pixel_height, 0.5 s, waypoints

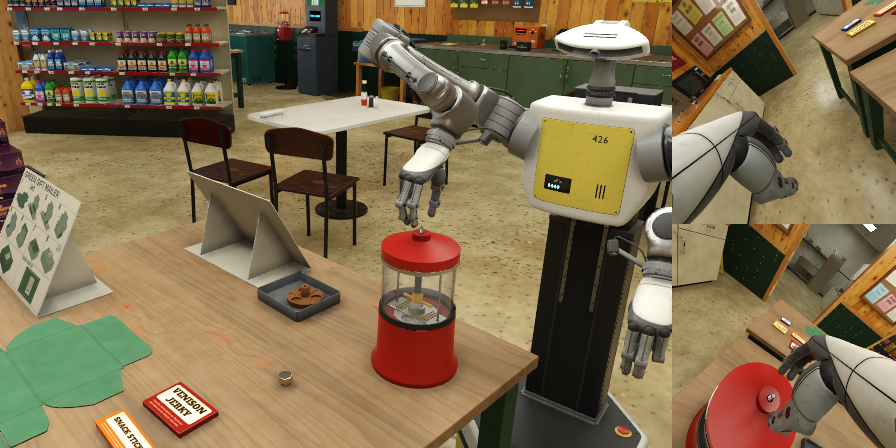R 179 429 1123, -1 100 0, -73 -1 -68, 55, tips 13 15 134, 26 86 135, 7 86 135, -11 43 71. L 513 590 833, 0 100 0, 50 0 87, 30, tips 15 -27 134, 25 -73 135, 7 -74 135, -11 -44 71. Base. Camera 794, 0 37 93, 100 0 0

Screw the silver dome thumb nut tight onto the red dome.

R421214364500500500515t496474499i491526499m499462451r500500500 L633360204500500500501t500501499i501501500m500500500r500500500
